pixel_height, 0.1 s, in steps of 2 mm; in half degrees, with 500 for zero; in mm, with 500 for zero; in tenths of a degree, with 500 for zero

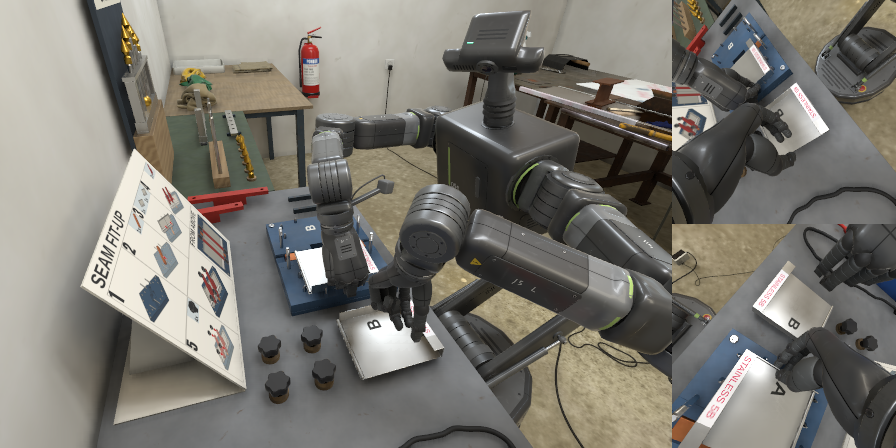R 35 503 566, -4 91 41, 33 40 -86, 0, tips 13 40 124, 23 51 125, 4 51 123, -10 43 56, -22 42 51. L 122 451 401, 10 95 -31, 30 -33 -90, 23, tips 15 -28 124, 24 -66 125, 6 -66 125, -10 -40 66, -22 -39 60. Base. Camera 1353, 1 55 84, 100 -2 0

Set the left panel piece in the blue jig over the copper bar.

R349279425492501497500t506532483i497487494m501486492r500500500l500500500 L409326451500500500499t500500500i500500500m500500500r500500500l501500500 B500500500
